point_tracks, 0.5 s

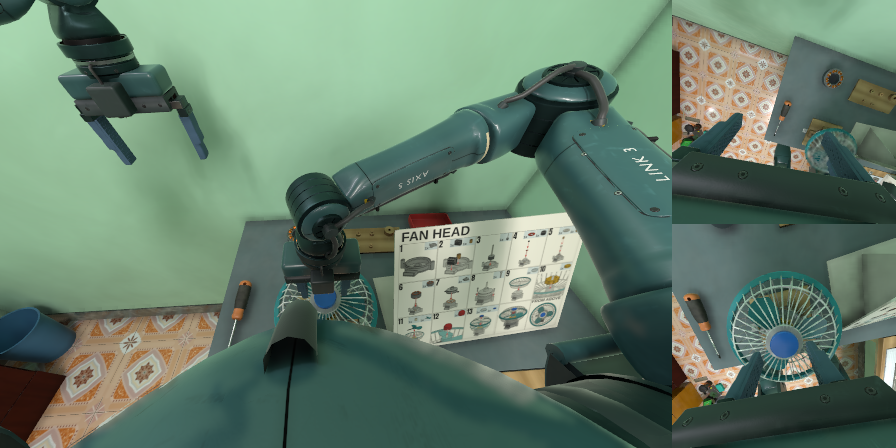R -21 120 410, 0 67 74, 100 -5 5, 60. L -292 -121 382, 0 67 74, 99 -10 9, 110. Base. Head -8 48. Camera 1369, 0 -67 -74
0: (320.2, 250.8, 0.321)
1: (301.3, 289.9, 0.408)
2: (345.1, 287.0, 0.412)
10: (111.8, 69.1, 0.293)
11: (203.7, 149.3, 0.388)
12: (122.7, 155.1, 0.376)
base: (0.000, 0.000, 0.000)
head: (-0.141, 0.836)

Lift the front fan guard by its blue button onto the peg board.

0: (321.8, 260.8, 0.342)
1: (303.6, 295.9, 0.430)
2: (345.2, 293.2, 0.433)
10: (112.0, 69.3, 0.293)
11: (203.8, 149.4, 0.388)
12: (122.9, 155.1, 0.376)
